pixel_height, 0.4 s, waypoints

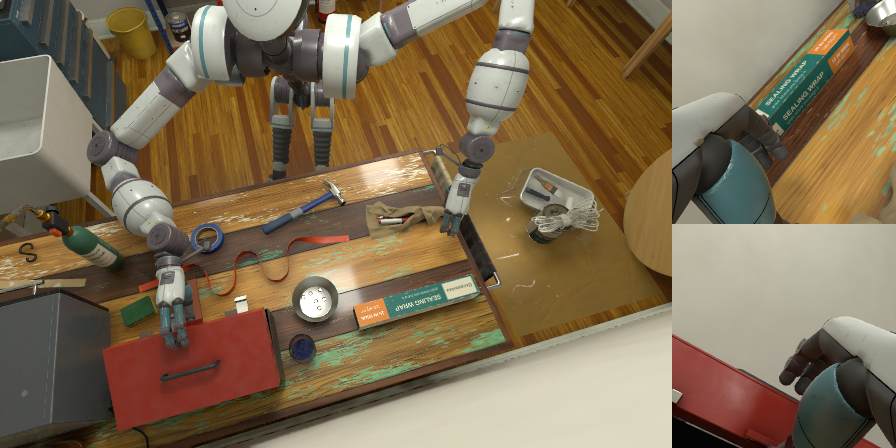R -383 956 166, 20 60 -77, 10 -80 -60, 74, tips 21 10 154, 30 104 155, 6 105 155. L 368 1060 552, 0 100 -3, 18 3 98, 75, tips 21 -10 153, 30 -106 155, 6 -106 155. Base. Camera 1192, 0 90 44, 100 0 0

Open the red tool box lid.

R184333244503500500484t500506499i500501500m500500500 L445216133500500500501t500500500i500500500m500500500 B500500500
